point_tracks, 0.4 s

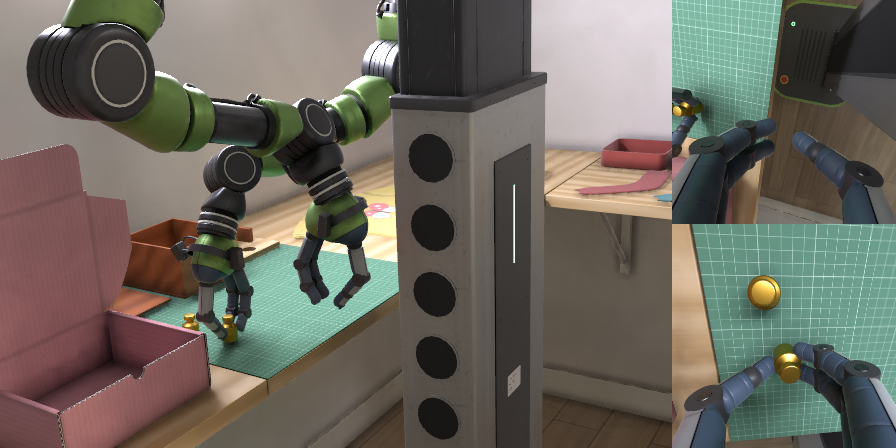R -166 155 1335, 10 93 36, 47 -37 81, 15, tips 0 -15 144, 12 17 147, -12 17 147. L -9 100 1243, -9 92 37, 86 26 -43, 16, tips 0 17 146, 12 -16 147, -12 -16 147. Base. Camera 551, -6 -96 -29
0: (214.4, 252.8, 1.292)
1: (219.8, 329.8, 1.321)
2: (232.7, 319.3, 1.349)
3: (0.000, -0.015, 0.144)
4: (0.012, 0.017, 0.147)
5: (-0.012, 0.017, 0.147)
10: (336.6, 214.8, 1.199)
11: (339.6, 296.6, 1.236)
12: (318.1, 289.3, 1.251)
13: (0.000, 0.017, 0.146)
14: (0.012, -0.016, 0.147)
15: (-0.012, -0.016, 0.147)
base: (0.000, 0.000, 0.000)

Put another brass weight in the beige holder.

0: (217.9, 219.8, 1.300)
1: (225.8, 294.9, 1.335)
2: (233.3, 289.2, 1.351)
3: (0.000, 0.007, 0.133)
4: (0.012, -0.002, 0.138)
5: (-0.012, -0.002, 0.139)
10: (336.7, 214.8, 1.199)
11: (339.7, 296.6, 1.236)
12: (318.1, 289.3, 1.251)
